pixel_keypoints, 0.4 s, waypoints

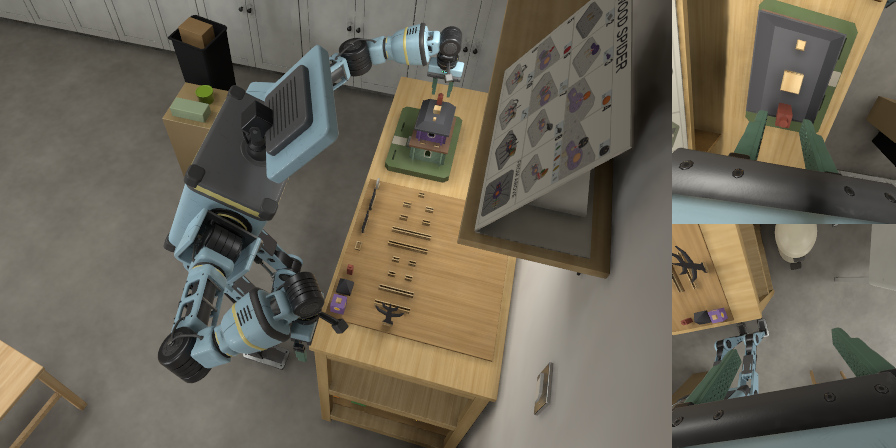R -62 259 1332, 2 55 83, -25 81 -53, 110. L 364 -457 1949, 1 57 82, -96 -23 17, 40. Base. Camera 1634, -1 -56 -83

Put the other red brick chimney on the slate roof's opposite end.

R470630500 L605264477591304479608309478 B500500500
